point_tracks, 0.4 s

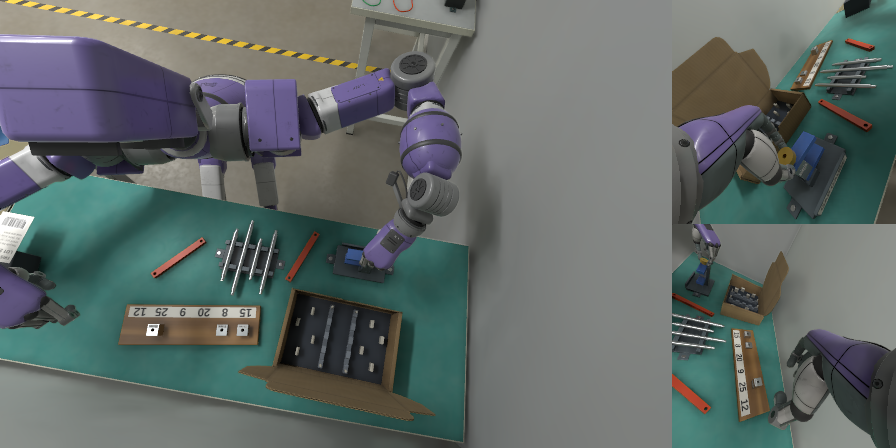R -465 128 516, -6 33 94, 77 62 -16, 27, tips 17 18 107, 16 76 108, 6 44 74, -10 40 66. L 84 74 707, -7 32 94, 65 -70 29, 12, tips 14 -29 124, 16 -66 125, 6 -45 62, -10 -43 56. Base. Camera 801, 7 -32 -94
0: (-7.6, 289.4, 0.403)
1: (54.7, 288.6, 0.520)
2: (71.7, 306.8, 0.512)
3: (0.017, 0.018, 0.107)
4: (0.016, 0.076, 0.108)
5: (0.006, 0.044, 0.074)
6: (-0.010, 0.040, 0.066)
10: (382.1, 240.9, 0.594)
11: (375.1, 249.6, 0.712)
12: (366.6, 259.7, 0.702)
13: (0.014, -0.029, 0.124)
14: (0.016, -0.066, 0.125)
15: (0.006, -0.045, 0.062)
16: (-0.010, -0.043, 0.056)
base: (0.000, 0.000, 0.000)

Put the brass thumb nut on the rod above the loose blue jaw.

0: (-7.4, 289.4, 0.403)
1: (54.8, 288.6, 0.520)
2: (71.8, 306.8, 0.512)
3: (0.016, 0.018, 0.107)
10: (381.8, 241.4, 0.594)
11: (375.4, 249.2, 0.713)
12: (366.2, 260.5, 0.703)
13: (0.014, -0.026, 0.124)
14: (0.016, -0.069, 0.125)
